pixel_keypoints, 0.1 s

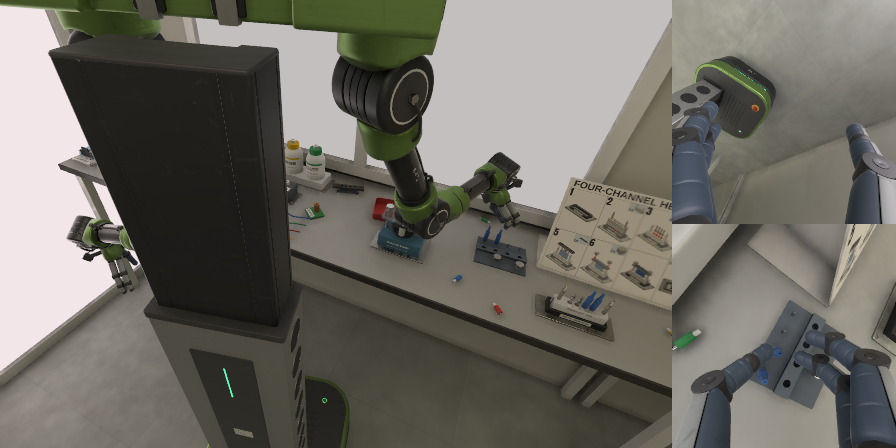R 563 -8 1178, 45 79 42, 18 38 -91, 26, tips 0 -19 145, 12 30 146, -12 18 147. L -688 169 1188, 20 81 55, -31 -48 82, 126, tips 0 75 145, 12 -74 147, -12 -74 147. Base. Camera 1663, 4 -78 -63

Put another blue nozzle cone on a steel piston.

R656460514660499517669509510t500500500i500500500m500500500 L276532500 B500500500
